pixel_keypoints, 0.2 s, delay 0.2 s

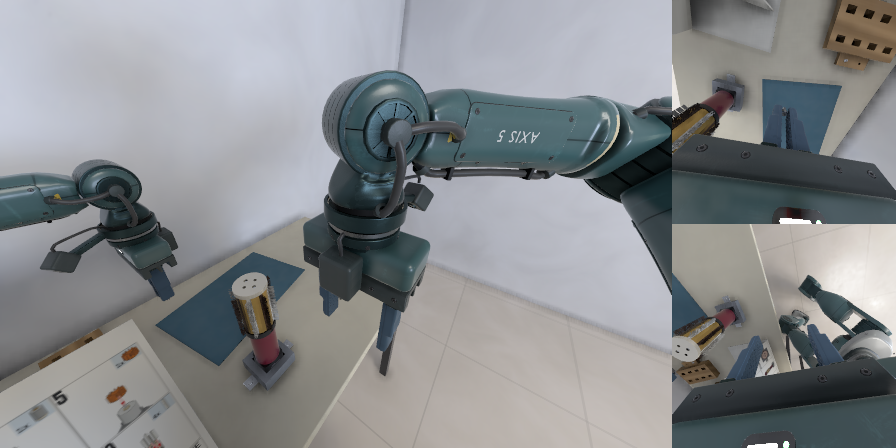R 23 111 262, -1 87 49, 80 30 -52, 64. L -322 125 419, 0 87 50, -83 -28 48, 8. Base. Head -9 29. Camera 529, 0 -87 -49

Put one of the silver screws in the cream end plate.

R526509501 L333473382356565397362571402 B500500500
